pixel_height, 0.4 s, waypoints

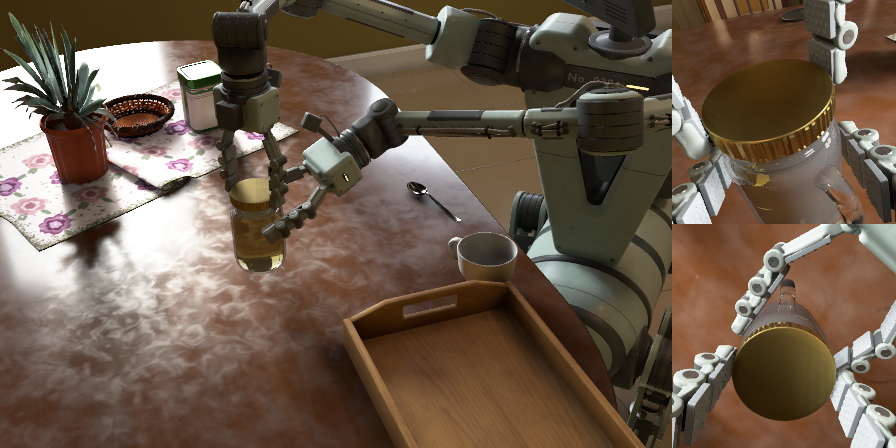R -144 703 1183, -1 100 0, 81 0 -59, 74. L -138 759 1186, -80 41 -44, -48 0 88, 79. Camera 838, -2 55 84, 100 3 0

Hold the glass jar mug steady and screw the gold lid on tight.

R254189132501602500490 L260218080500500500490
